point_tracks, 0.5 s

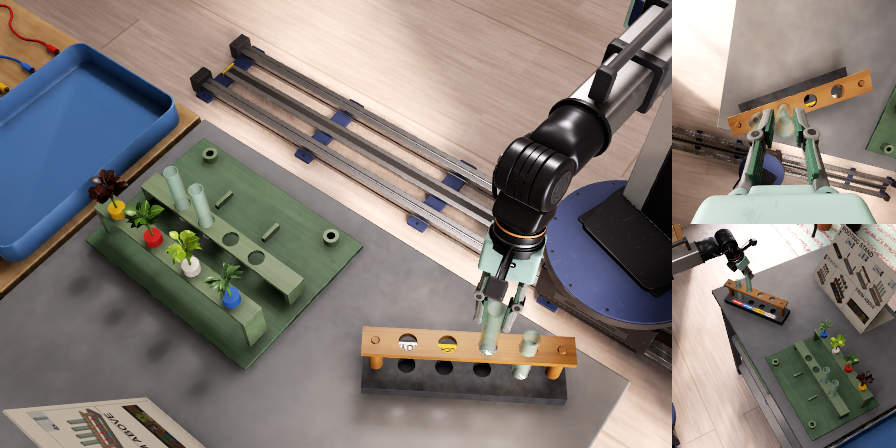R 214 122 1059, -8 79 61, -93 -28 25, 25. Base. Camera 1164, -5 -56 -83
0: (513.2, 244.4, 0.986)
1: (510.2, 318.5, 1.054)
2: (477.9, 308.3, 1.065)
base: (0.000, 0.000, 0.000)

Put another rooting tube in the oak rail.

0: (506.7, 269.7, 1.037)
1: (495.7, 336.1, 1.108)
2: (481.9, 331.6, 1.113)
